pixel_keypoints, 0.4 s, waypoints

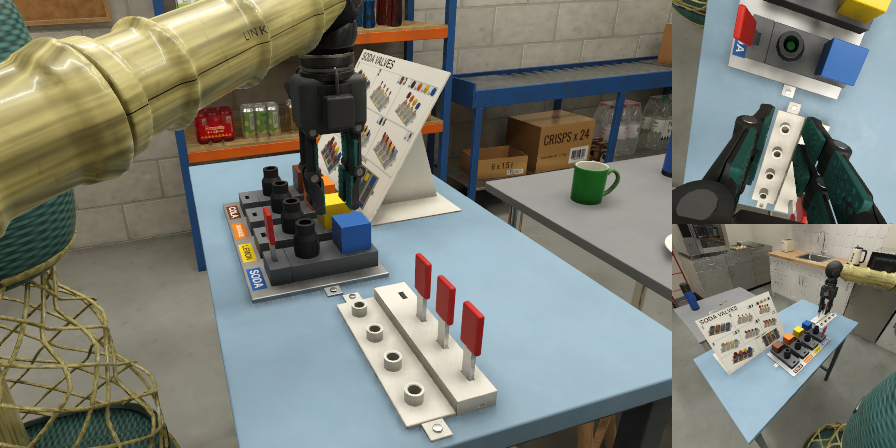R -5 -41 657, 4 91 42, 95 -16 26, 31. Base. Camera 405, -4 -91 -42

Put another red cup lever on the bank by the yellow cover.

R586361404564516410603505412 B500500500
